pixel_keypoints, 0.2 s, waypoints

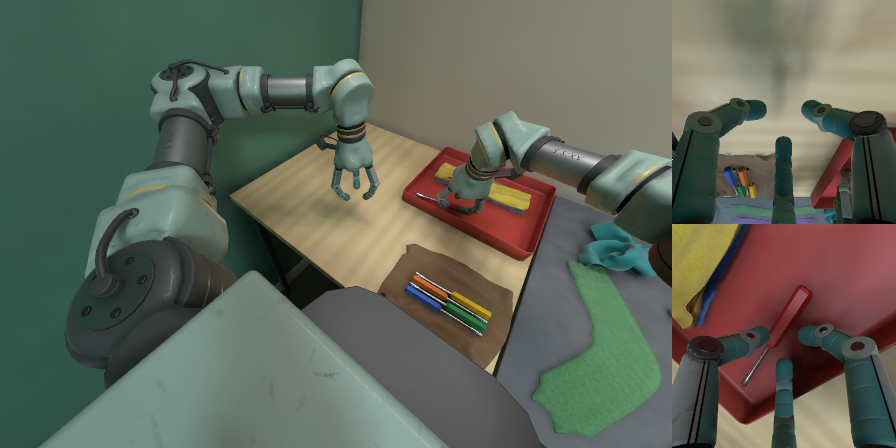R 331 -59 617, 15 38 91, -44 85 -28, 32, tips 0 -24 147, 21 12 147, -21 12 147. L 53 -85 582, 13 67 73, 9 -75 66, 39, tips 0 28 147, 24 -14 147, -24 -14 146. Base. Camera 481, 0 -64 -77

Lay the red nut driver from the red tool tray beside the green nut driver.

R636432508621455508614481505t500500500i500500500m500500500 L516387500520438504519463495t500500500i500500500m500500500 B500500500
